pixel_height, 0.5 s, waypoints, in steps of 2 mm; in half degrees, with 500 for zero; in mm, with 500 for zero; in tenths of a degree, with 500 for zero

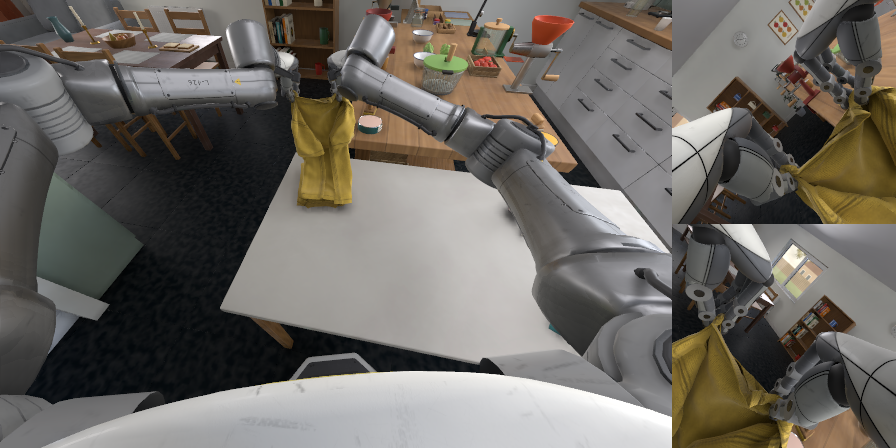R 6 305 720, -3 94 35, -42 -33 85, 1, tips 17 40 136, 25 57 136, 7 57 137, -11 51 132. L -131 305 708, -3 94 35, -26 33 -91, 0, tips 17 -43 135, 27 -57 137, 6 -48 133, -11 -51 132. Base. Camera 1412, 0 80 60, 100 0 0

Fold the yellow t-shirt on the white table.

R335077573503500500499t503526490i497484494m499491495 L288079573503500500501t503479491i495516493m500502499r500500500 B500500500
